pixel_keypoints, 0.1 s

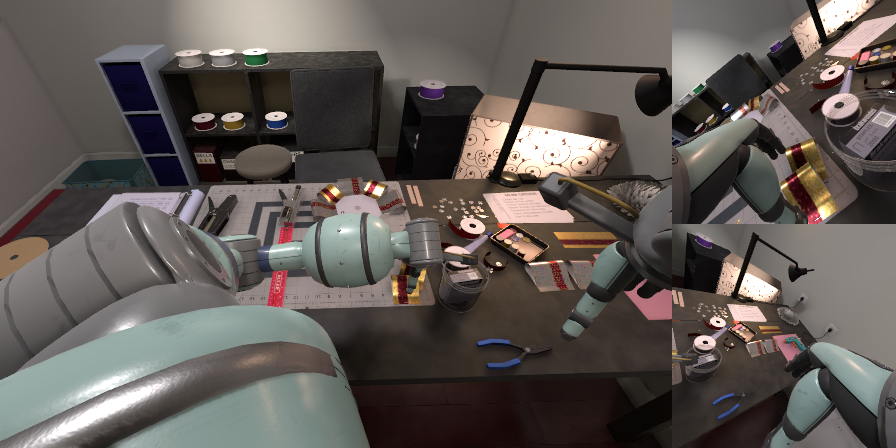R 293 86 348, 1 74 67, 81 -40 43, 96, tips 15 -12 123, 21 106 124, 4 106 125, -13 107 122. L 160 105 692, 1 74 67, -6 67 -74, 78, tips 15 0 124, 21 -94 125, 4 -93 125, -12 -94 122. Camera 611, -1 -74 -67

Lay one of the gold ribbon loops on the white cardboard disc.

R835494499 L578513509572596513568548505t500498500i500503500m500502500r500502500
